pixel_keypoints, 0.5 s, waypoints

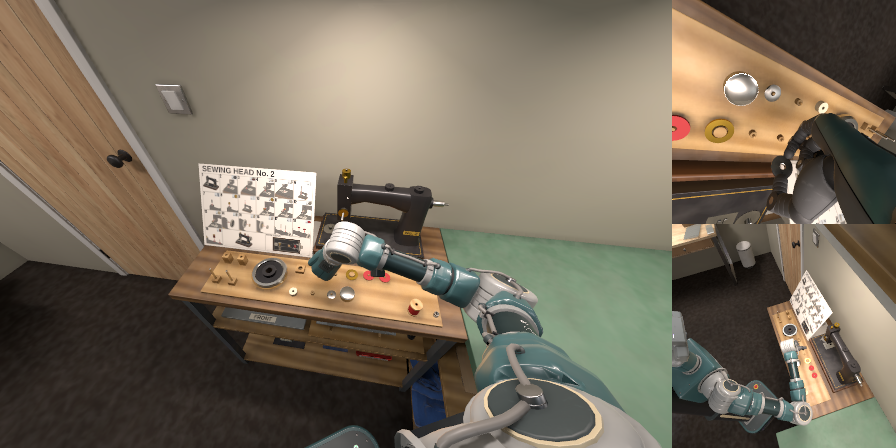R -13 107 683, 6 -14 99, -56 82 15, 11, tips 18 27 106, 18 64 107, 7 44 68, -10 41 61, -21 40 55. Base. Head -21 44. Camera 653, 0 -72 -69

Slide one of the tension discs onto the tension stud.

R497552553504504497502512511t500502499i500498499m500500501r500500500l501500500 B500500500
